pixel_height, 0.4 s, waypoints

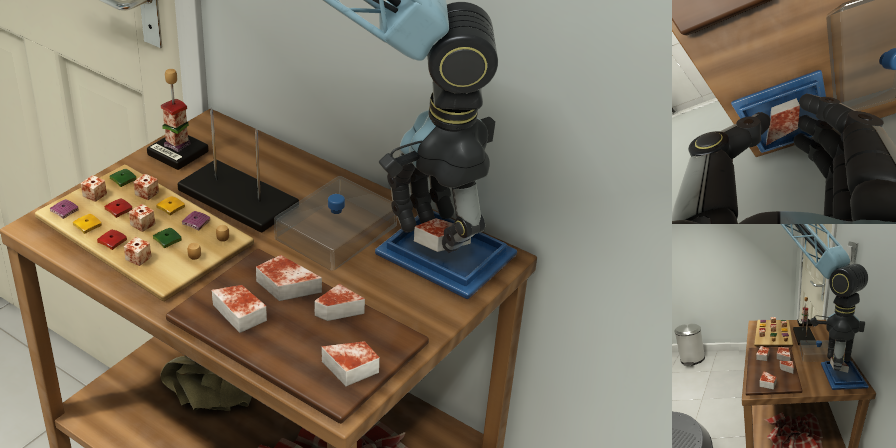R 145 896 1198, -2 100 9, -49 -9 87, 35, tips 0 -30 176, 30 28 178, 0 28 178, -30 26 177. Camera 967, 0 60 80, 100 -1 0

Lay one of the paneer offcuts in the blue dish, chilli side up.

R438228062500500500486t500502499i500500500m500497500r500500500
